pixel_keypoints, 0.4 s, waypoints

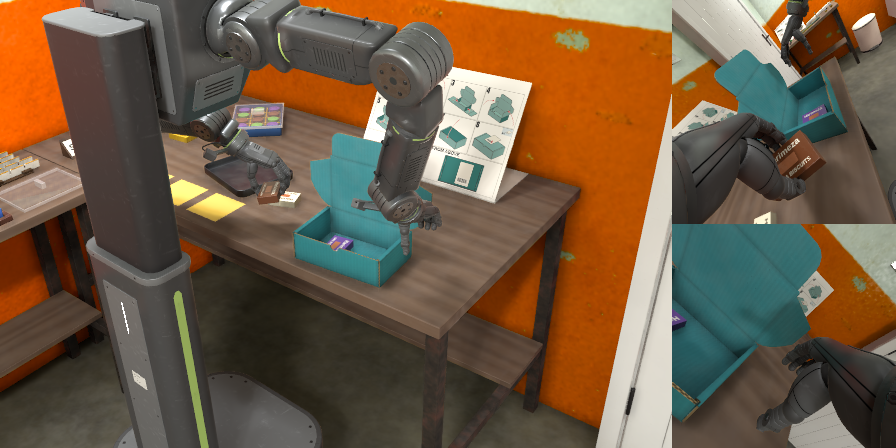R 157 25 1434, 12 77 63, 49 -60 63, 68, tips 12 -1 105, 17 80 105, 3 79 105, -11 80 102, -23 80 90. L -146 -76 1620, 19 85 48, -97 10 22, 42, tips 13 -10 105, 18 -65 106, 4 -65 105, -10 -64 102, -23 -61 92. Base. Camera 879, -3 -86 -51

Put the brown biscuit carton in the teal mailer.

R574445500569536502586499499t500500500i500500500m500500500r500501500l500501500 L498413454490484461509491456t500487498i500506499m499504498r500503499l500500500 B500500500
